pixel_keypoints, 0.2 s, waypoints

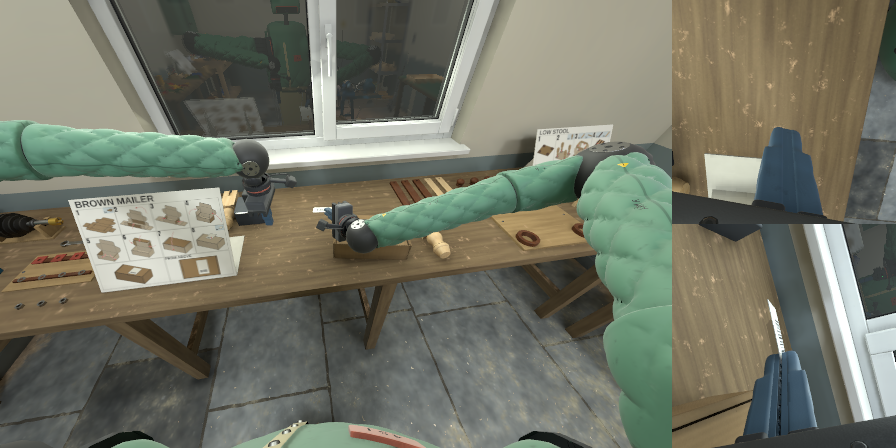R -26 -41 750, -46 -35 82, -1 -92 -40, 0. L -201 -10 673, 0 67 74, -2 74 -67, 0. Base. Head 0 43. Camera 665, 0 -73 -69

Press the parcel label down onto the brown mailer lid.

R527505485507487486507483491 L446442538452490536452484535 B500500500
